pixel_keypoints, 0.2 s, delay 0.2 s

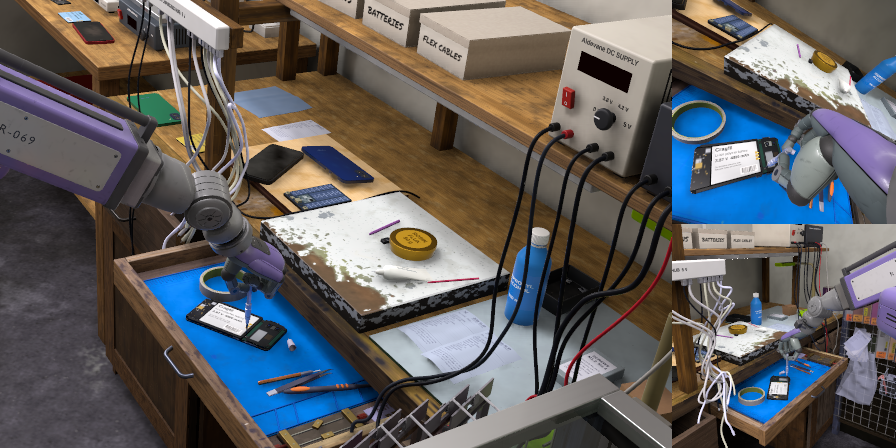R -137 113 1521, -25 79 56, 90 -2 44, 0, tips 18 39 103, 20 56 103, 7 33 70, -8 29 64, -17 31 56. Camera 934, 10 -87 -48

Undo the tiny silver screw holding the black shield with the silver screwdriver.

R429520502407609501419608502t503519485i503485489m500500500r500500499l501500500
